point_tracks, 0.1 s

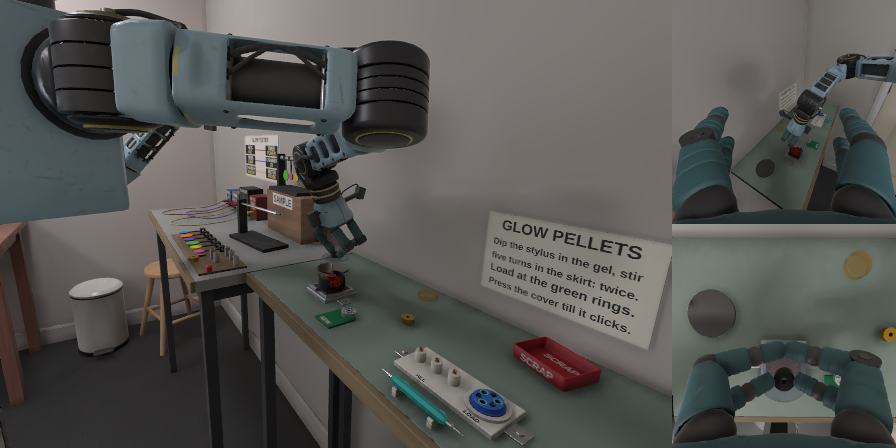R 18 65 751, 27 88 39, 55 20 -81, 0, tips 19 -6 108, 19 7 108, -19 17 109, -19 -17 109. L -221 -260 826, 88 24 -41, -46 23 -86, 112, tips 19 66 131, 19 -66 131, -19 -66 131, -19 66 131. Base. Camera 316, 2 -97 -22
0: (328.4, 203.2, 0.704)
1: (340.9, 251.9, 0.759)
2: (346.1, 254.4, 0.743)
3: (0.019, -0.006, 0.108)
4: (0.019, 0.007, 0.108)
5: (-0.019, 0.017, 0.109)
6: (-0.019, -0.017, 0.109)
10: (205.5, 108.7, 0.875)
11: (221.8, 112.7, 0.769)
12: (260.0, 115.0, 0.883)
13: (0.019, 0.066, 0.131)
14: (0.019, -0.066, 0.131)
15: (-0.019, -0.066, 0.131)
16: (-0.019, 0.066, 0.131)
base: (0.000, 0.000, 0.000)

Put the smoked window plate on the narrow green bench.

0: (345.5, 202.7, 0.718)
1: (356.5, 250.5, 0.773)
2: (362.0, 252.9, 0.757)
3: (0.019, -0.005, 0.108)
4: (0.019, 0.005, 0.107)
5: (-0.019, 0.014, 0.108)
6: (-0.019, -0.014, 0.108)
10: (205.6, 108.7, 0.875)
11: (222.0, 112.8, 0.770)
12: (260.1, 115.1, 0.883)
